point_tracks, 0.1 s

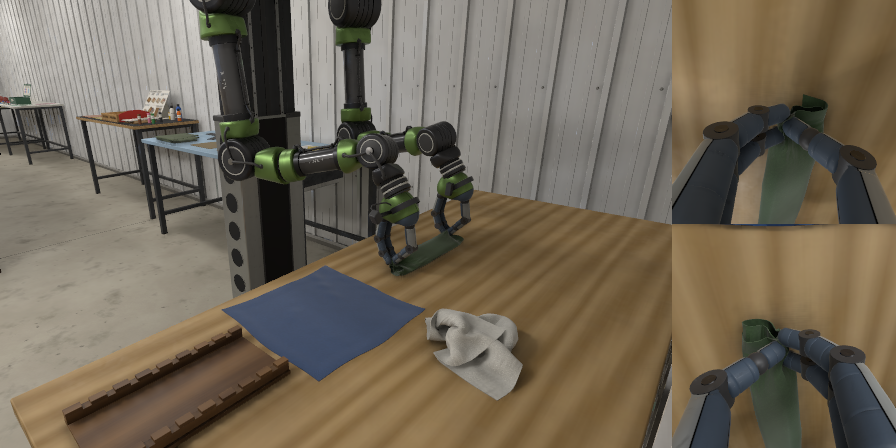R 128 73 937, -5 92 40, -73 -31 61, 0, tips 0 -8 143, 12 4 146, -12 4 146. L 292 13 1100, -6 92 39, 77 29 -57, 0, tips 0 8 144, 12 -4 147, -12 -5 146. Base. Camera 1279, -1 -94 -34
0: (398.6, 205.7, 0.890)
1: (396.2, 257.7, 0.931)
2: (388.9, 254.5, 0.944)
3: (0.000, -0.008, 0.143)
4: (0.012, 0.004, 0.146)
5: (-0.012, 0.004, 0.146)
10: (454.7, 184.0, 1.053)
11: (450.6, 229.2, 1.094)
12: (443.5, 226.9, 1.106)
13: (0.000, 0.008, 0.144)
14: (0.012, -0.004, 0.147)
15: (-0.012, -0.005, 0.146)
base: (0.000, 0.000, 0.000)

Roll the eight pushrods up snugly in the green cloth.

0: (402.1, 203.8, 0.882)
1: (397.8, 255.8, 0.926)
2: (390.5, 252.3, 0.938)
3: (0.000, 0.012, 0.131)
4: (0.012, -0.016, 0.136)
5: (-0.012, -0.016, 0.135)
10: (458.2, 182.0, 1.045)
11: (452.2, 227.1, 1.088)
12: (445.2, 224.6, 1.100)
13: (0.000, -0.015, 0.130)
14: (0.012, 0.016, 0.135)
15: (-0.012, 0.014, 0.135)
